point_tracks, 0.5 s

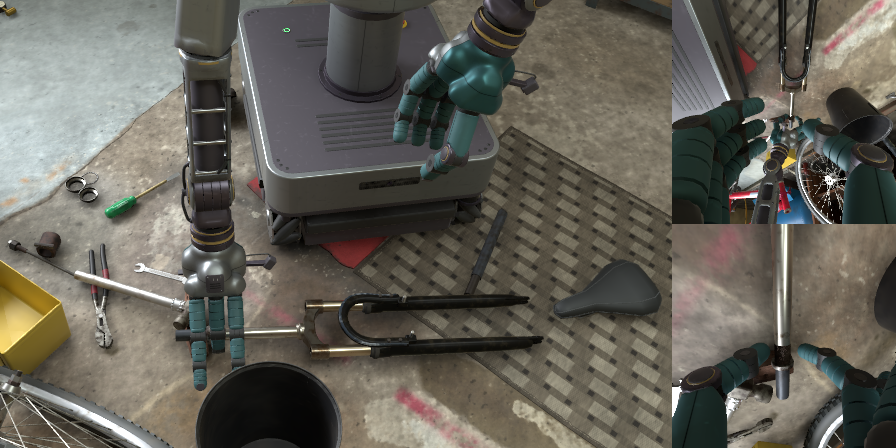R -250 227 1548, -5 84 54, 16 54 -82, 43, tips 0 -37 232, 37 164 207, 0 34 234, -37 161 209. L 159 -131 1293, -34 65 68, 13 75 -65, 58, tips 0 45 232, 37 -42 234, 0 -42 235, -37 -41 234. Camera 1402, 7 -64 -76
0: (214.4, 285.6, 1.483)
1: (216.4, 320.7, 1.574)
2: (217.3, 340.6, 1.522)
3: (0.000, -0.037, 0.232)
4: (0.037, 0.164, 0.207)
5: (0.000, 0.034, 0.234)
6: (-0.037, 0.161, 0.209)
10: (456.3, 96.6, 1.211)
11: (430.0, 164.2, 1.267)
12: (420.7, 134.1, 1.318)
13: (0.000, 0.045, 0.232)
14: (0.037, -0.042, 0.234)
15: (0.000, -0.042, 0.235)
16: (-0.037, -0.041, 0.234)

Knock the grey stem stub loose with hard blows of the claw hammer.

0: (212.5, 267.9, 1.462)
1: (214.9, 302.1, 1.560)
2: (215.1, 326.8, 1.495)
3: (0.000, -0.046, 0.232)
5: (0.000, 0.043, 0.235)
6: (-0.037, 0.166, 0.205)
10: (456.2, 96.6, 1.211)
11: (430.0, 164.2, 1.267)
12: (420.7, 134.0, 1.318)
13: (0.000, 0.045, 0.231)
15: (0.000, -0.042, 0.234)
